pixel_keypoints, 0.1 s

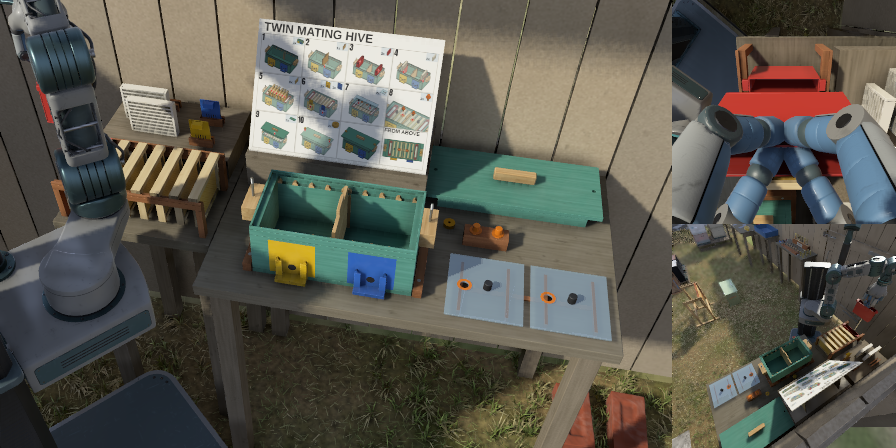R -588 -331 1537, -2 70 71, 83 -39 41, 2, tips 0 -11 156, 11 0 156, 0 11 156, -11 0 157. Base. Camera 1223, 2 -71 -70

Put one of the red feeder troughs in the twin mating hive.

R224185493234266494241263493t500526482i465500471m500463470r539500468 B500500500
